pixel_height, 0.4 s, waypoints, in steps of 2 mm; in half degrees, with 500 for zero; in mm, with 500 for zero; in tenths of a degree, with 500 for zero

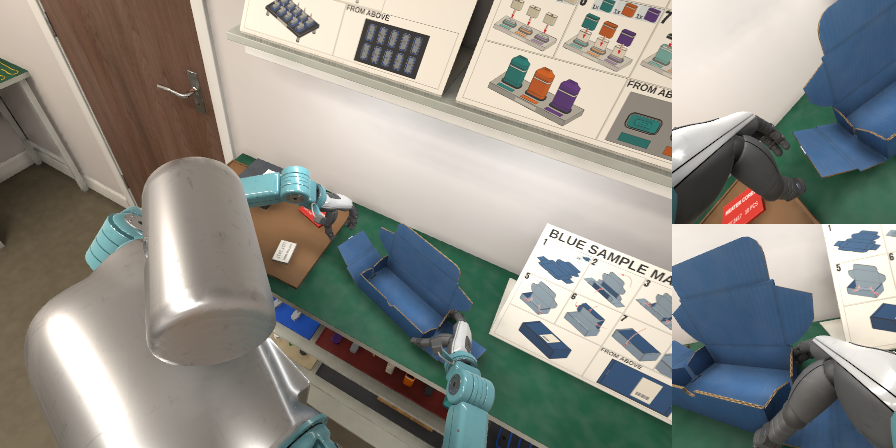R 259 890 466, -50 62 61, 77 -1 64, 96, tips 12 -11 122, 21 106 121, 5 104 126. L 41 826 706, 11 99 -12, -77 1 -63, 47, tips 15 -16 124, 21 -78 125, 4 -78 125. Base. Camera 1741, 3 75 66, 100 -3 0

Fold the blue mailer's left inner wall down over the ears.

R430325425499500501490t498513502i500494502m499480501 L345238447502501502501t500500500i500501500m500501500 B500500500
